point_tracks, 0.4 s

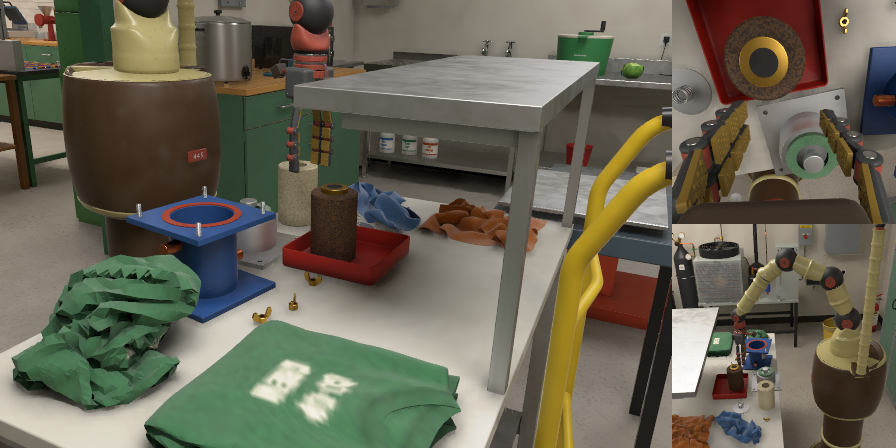R -56 -129 1214, -4 94 33, -58 25 -77, 72. Camera 483, 3 -94 -33
0: (308.4, 97.3, 1.174)
1: (320.9, 154.5, 1.249)
2: (292.2, 162.3, 1.178)

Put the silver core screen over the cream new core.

0: (336.6, 100.0, 1.163)
1: (347.6, 157.6, 1.237)
2: (320.9, 165.6, 1.168)
